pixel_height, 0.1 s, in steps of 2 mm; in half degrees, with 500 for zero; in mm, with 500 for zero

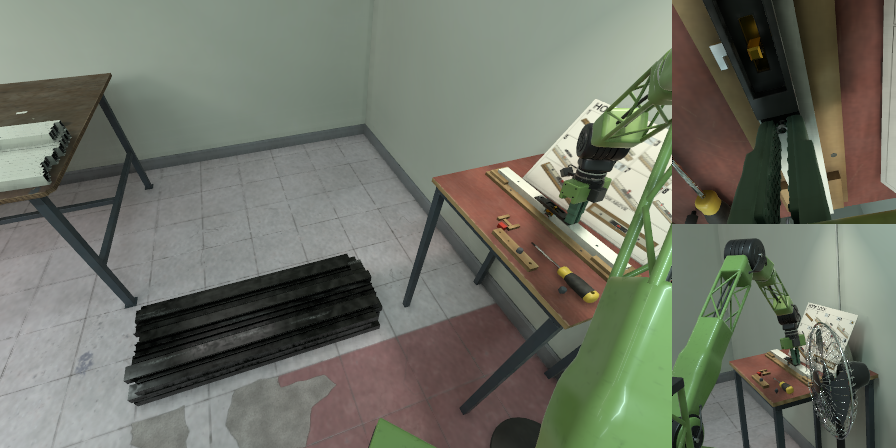R 681 633 633, 8 97 -21, 95 -1 32, 8. Camera 1519, 0 71 71, 100 0 0

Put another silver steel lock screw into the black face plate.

R570222443500500500510
